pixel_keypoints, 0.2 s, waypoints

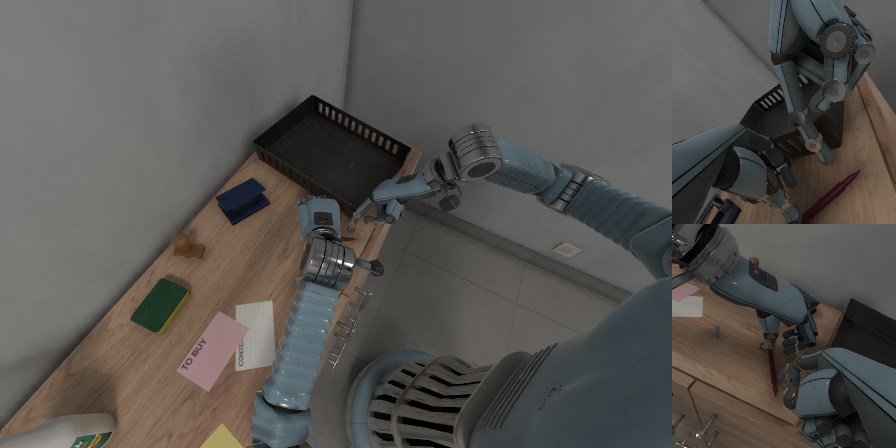R 108 14 658, 16 82 56, -84 -19 51, 0, tips 34 119 86, 32 167 127, 6 63 69, -9 58 62, -21 57 56. L -29 13 688, -15 50 85, 3 86 -50, 26, tips 16 -68 126, 25 -110 127, 6 -110 127, -11 -111 122, -28 -114 106. Camera 1448, 6 -50 -86

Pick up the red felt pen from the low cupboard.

R543441522551513520543511520t500500500i500500500m500500500r500500500l500500500 L493470526487523525486502520t500500500i500500500m500500500r500500500l500500500
